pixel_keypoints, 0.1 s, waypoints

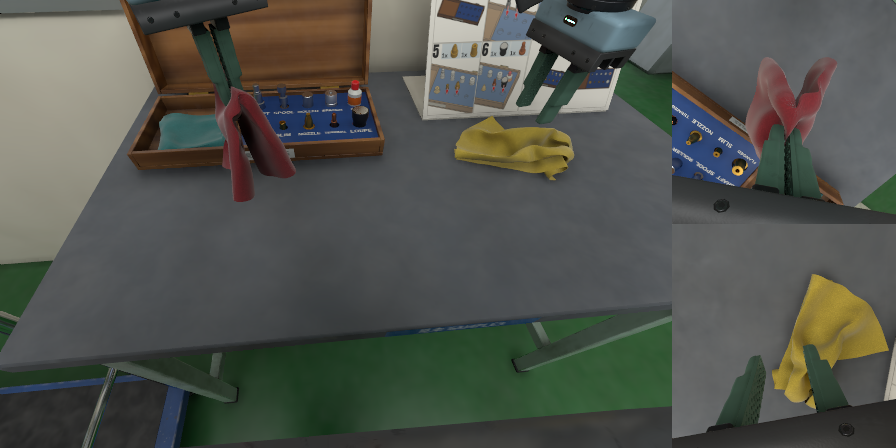R 291 -171 409, 1 60 80, -24 -77 59, 36. L -119 -149 319, 5 62 79, -85 43 -29, 3. Base. Head -4 53. Camera 355, 0 -60 -80

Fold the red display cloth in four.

R758171500 L332107491376303493398292500 B500500500
